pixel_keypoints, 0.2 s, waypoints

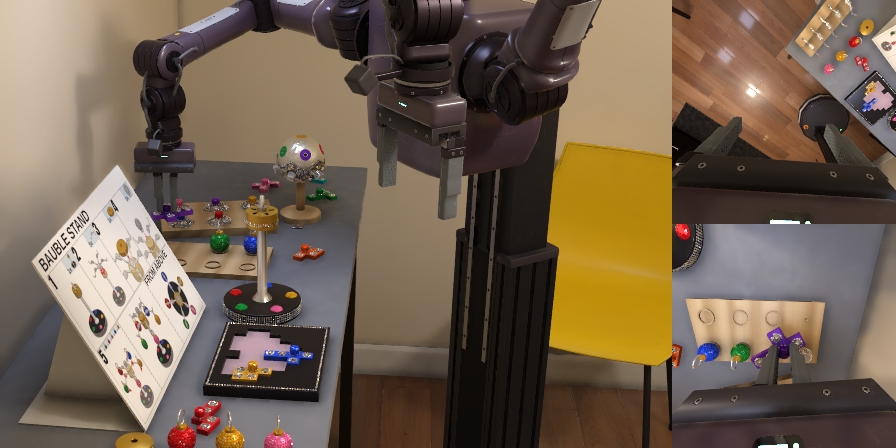R -325 -37 2153, -2 92 38, -100 -1 -3, 14. L 93 -38 1291, -2 93 37, -52 -33 79, 110. Base. Camera 899, 2 -93 -37

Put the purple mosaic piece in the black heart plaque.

R335392472342482473331483472 L584299500548425500612477500 B500499500
